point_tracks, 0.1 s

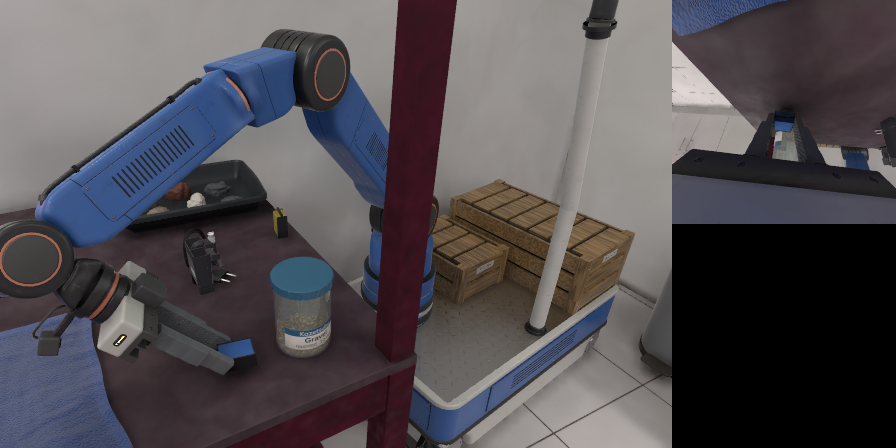R -163 181 687, 67 53 53, -30 -46 84, 35. Camera 528, 1 -87 -49
0: (145.0, 315.3, 0.624)
1: (221.3, 365.5, 0.664)
2: (217.5, 338.7, 0.710)

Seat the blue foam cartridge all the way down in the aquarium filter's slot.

0: (144.5, 276.2, 0.608)
1: (216.7, 335.5, 0.649)
2: (213.4, 312.2, 0.693)
